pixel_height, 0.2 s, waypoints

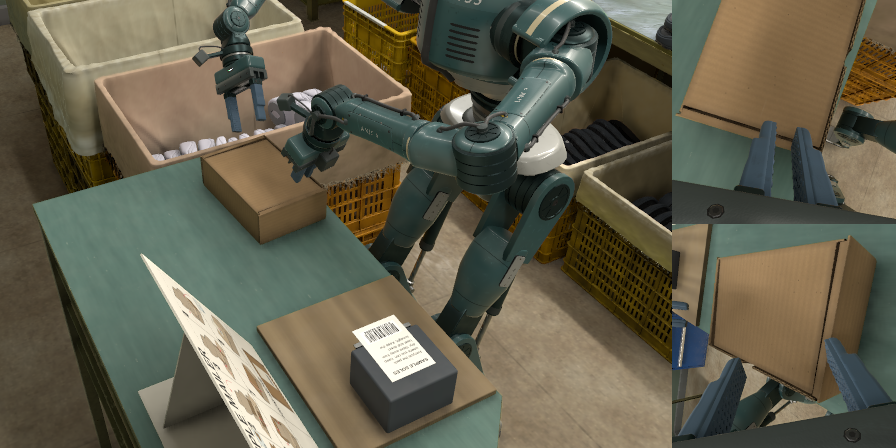R -163 844 1391, 20 67 -71, -70 60 38, 66. L -46 840 1204, -27 89 37, 76 -4 65, 15. Base. Camera 966, 1 62 78, 100 -2 0

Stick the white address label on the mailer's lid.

R241119129500477514492 L310184133496479488511 B500500500
